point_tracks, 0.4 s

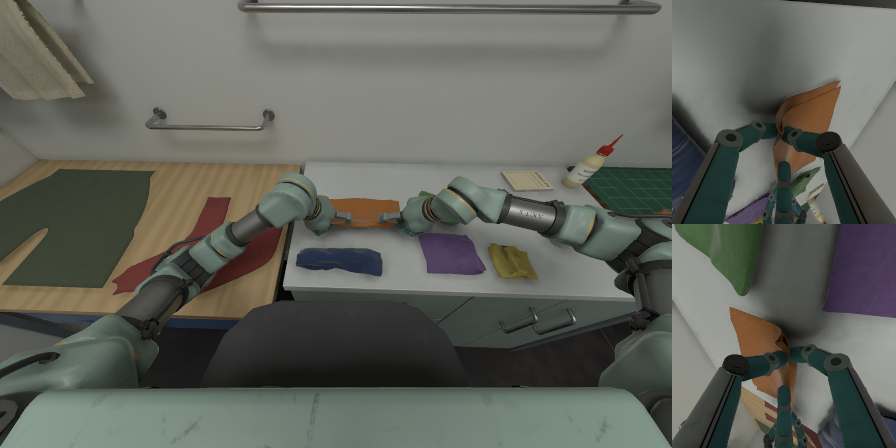R 186 -7 663, -25 16 95, -50 82 -27, 32, tips 0 -4 143, 11 8 146, -47 27 147. L -19 -10 666, 28 18 94, -46 -84 30, 32, tips 0 3 144, 11 -9 145, -47 -27 147. Base. Head 0 52. Camera 974, 0 -62 -79
0: (423.2, 212.0, 0.548)
1: (401.6, 213.3, 0.670)
2: (394.1, 227.8, 0.656)
3: (0.000, -0.004, 0.143)
4: (0.011, 0.008, 0.146)
5: (-0.047, 0.027, 0.147)
10: (313.9, 210.1, 0.552)
11: (324.8, 212.5, 0.673)
12: (332.7, 227.1, 0.658)
13: (0.000, 0.003, 0.144)
14: (0.011, -0.009, 0.145)
15: (-0.047, -0.027, 0.147)
base: (0.000, 0.000, 0.000)
head: (-0.002, 0.902)

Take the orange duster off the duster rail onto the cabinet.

0: (423.6, 219.4, 0.545)
1: (400.7, 221.5, 0.665)
2: (395.3, 232.0, 0.655)
3: (0.000, 0.000, 0.141)
4: (0.007, 0.001, 0.142)
5: (-0.047, 0.027, 0.146)
10: (313.3, 217.4, 0.549)
11: (325.4, 220.6, 0.668)
12: (331.1, 231.2, 0.657)
13: (0.000, -0.001, 0.141)
14: (0.007, -0.002, 0.143)
15: (-0.047, -0.027, 0.146)
